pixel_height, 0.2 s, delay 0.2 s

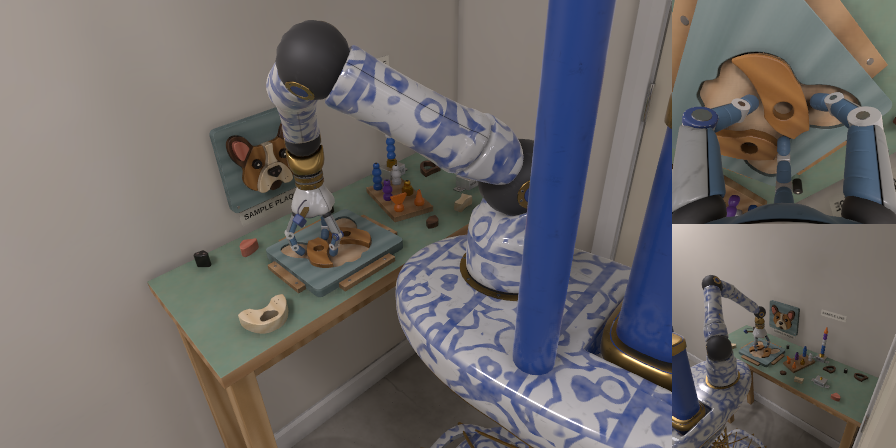R -108 590 879, 0 100 -1, -72 1 69, 65, tips 0 -41 146, 37 20 147, -34 19 146. Base. Camera 622, -6 52 85, 99 12 0

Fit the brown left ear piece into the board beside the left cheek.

R318239043500500500503t500499500i500501500m498502500
